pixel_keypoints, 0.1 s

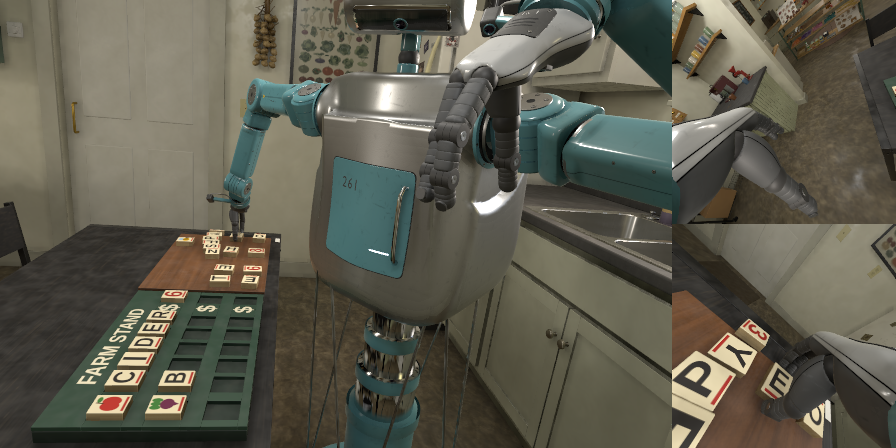R -341 34 1471, -9 96 27, -7 -28 96, 54, tips 15 12 125, 21 81 126, 4 80 125. L 113 -33 348, -9 96 27, 73 -12 68, 96, tips 15 12 123, 21 -106 124, 4 -106 125. Base. Camera 1234, 9 -96 -27

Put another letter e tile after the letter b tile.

R402463500399517503402510497t500504500i500495500m500497500 B500500500
